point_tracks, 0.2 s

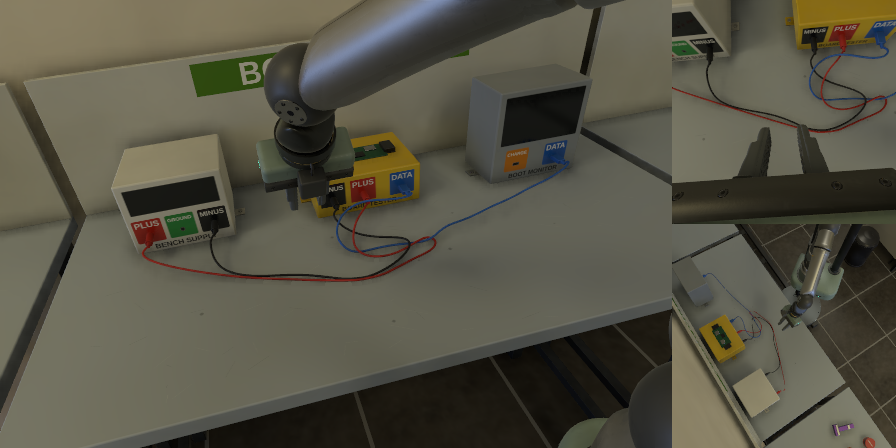R -41 -37 644, -4 44 90, 97 -20 14, 28. Base. Camera 1377, -8 -82 -57
0: (304.6, 146.9, 0.536)
1: (289.2, 200.1, 0.640)
2: (322.5, 193.6, 0.647)
base: (0.000, 0.000, 0.000)

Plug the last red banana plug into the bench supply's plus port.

done
